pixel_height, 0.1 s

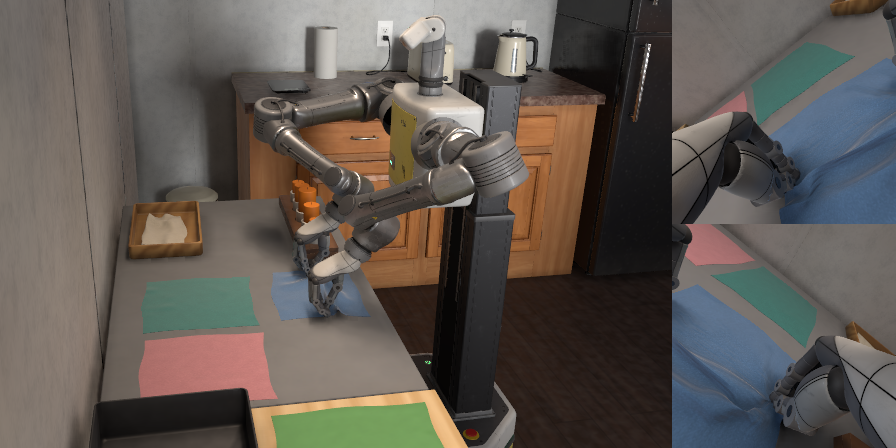R -41 836 1746, -1 100 0, -98 -1 -21, 0, tips 19 52 130, 26 58 136, 6 56 134, -11 52 132. L -3 837 1552, -1 100 0, 98 1 21, 0, tips 19 -51 132, 27 -56 136, 6 -49 134, -11 -52 131. Base. Camera 853, 1 38 93, 100 -3 0

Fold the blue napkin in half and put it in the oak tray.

R310269016t503526486i494475488m500491496r500499500 L324307015t499503502i498504499m500498501r500500500 B500500500
